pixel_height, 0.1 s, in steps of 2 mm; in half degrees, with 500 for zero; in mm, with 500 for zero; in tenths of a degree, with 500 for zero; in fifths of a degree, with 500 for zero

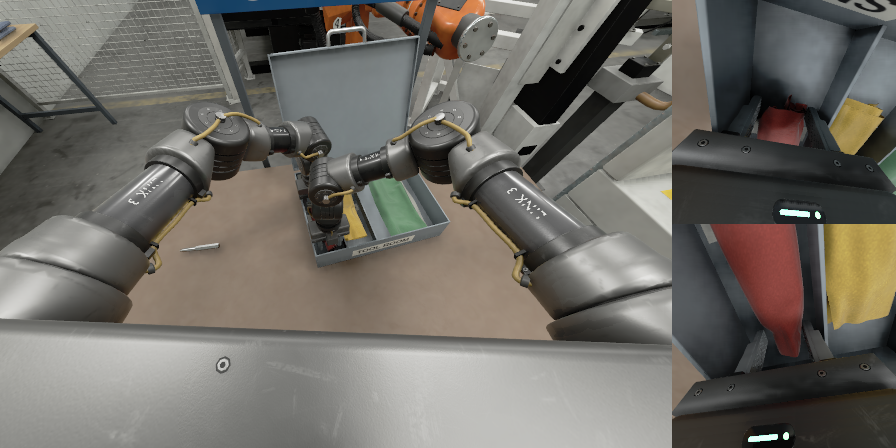R -20 654 334, 0 100 0, 96 0 27, 50. L -69 654 490, -1 100 0, 96 0 27, 62. Base. Head 2 58. Camera 1492, 0 85 53, 100 0 0

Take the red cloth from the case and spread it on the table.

R329243419500499500493 L315203419500500500490 B500500500 E501500
